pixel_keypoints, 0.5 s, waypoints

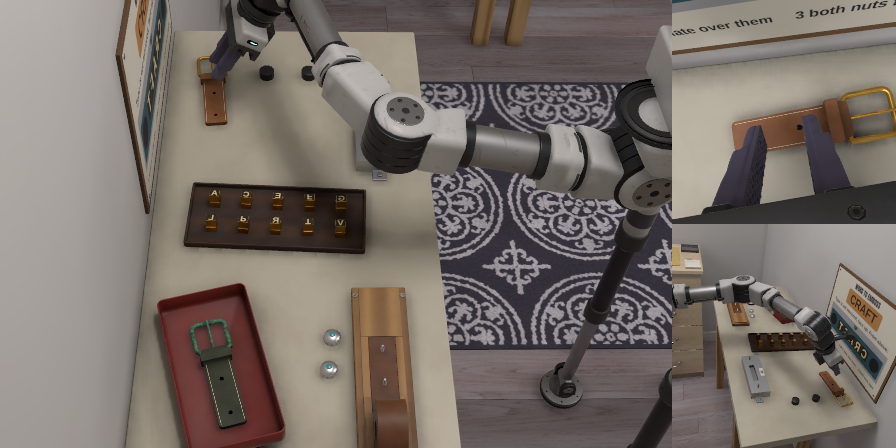R -199 -269 1665, -55 59 60, -15 -77 62, 29. Camera 1990, 3 -63 -78

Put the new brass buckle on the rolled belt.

R416164515383253516381224515
